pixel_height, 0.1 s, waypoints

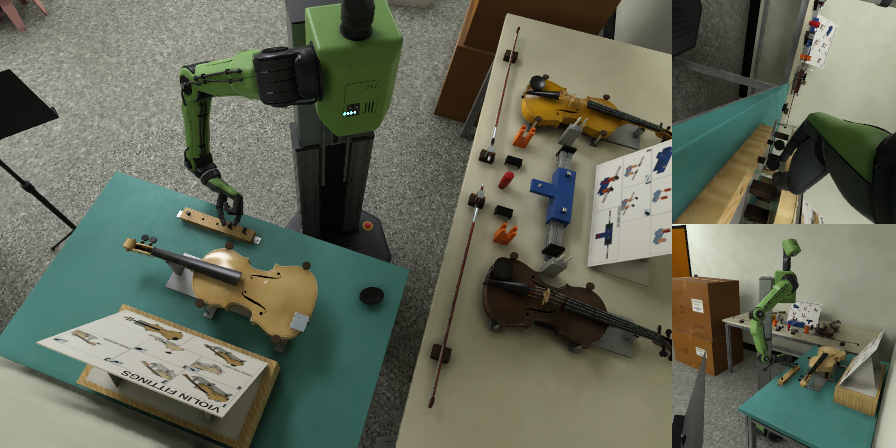R -294 1223 622, -2 36 -93, 100 -7 -4, 8, tips 15 30 124, 16 63 125, 6 44 73, -10 40 66. Base. Camera 1289, 3 89 45, 100 -3 0

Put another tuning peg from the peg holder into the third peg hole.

R229222059500503500497t500500500i500500500m500500500r500500501 B500500500
